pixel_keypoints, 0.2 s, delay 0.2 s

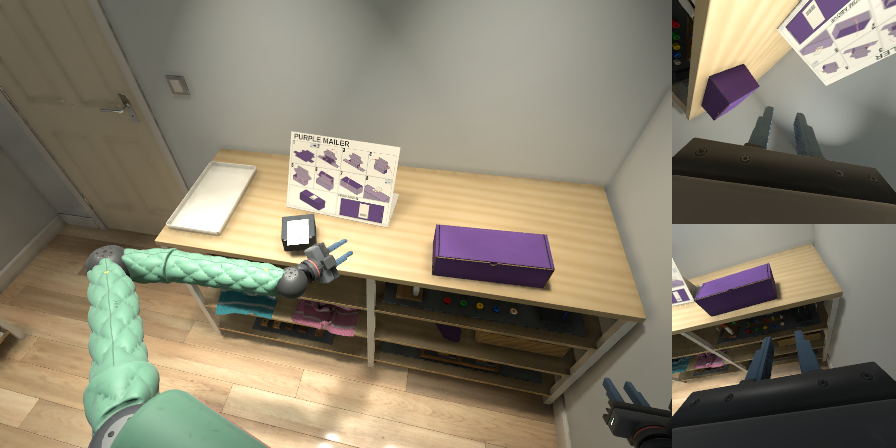R 605 349 814, 21 -33 92, 98 12 -18, 30. L 29 73 1153, 72 -42 55, -43 -89 -12, 30. Base. Camera 1902, -7 -67 -74

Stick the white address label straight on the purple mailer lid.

R810811500 L468573524477524533483541550 B500500500
